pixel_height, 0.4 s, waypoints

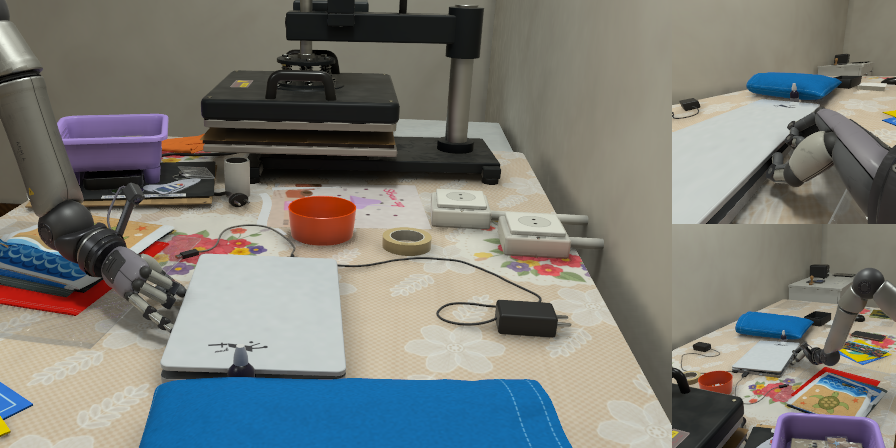R -179 408 805, 84 54 8, 22 -19 -96, 0, tips 12 22 91, 17 32 57, 5 37 62, -13 109 94. Camera 430, 1 35 94, 100 -2 0

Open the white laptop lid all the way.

R187293028506500497501t503502499i500499500m501500500r499500500
